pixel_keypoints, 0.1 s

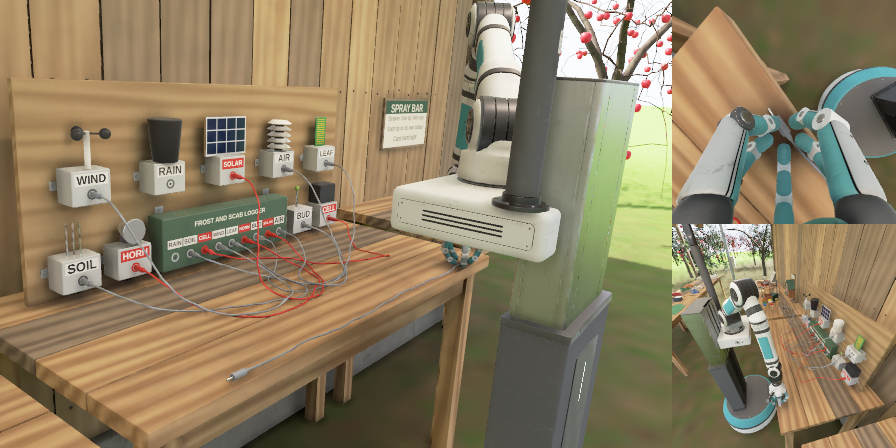R 362 100 1690, 6 91 40, -60 35 -71, 28, tips 0 -20 145, 22 -7 146, 13 18 147, -14 19 146, -21 -7 147. Base. Camera 514, 6 -97 -25

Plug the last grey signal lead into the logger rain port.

R624495502628546504620558500t500497502i500500500m500500500r501499500l501500499 B500500500
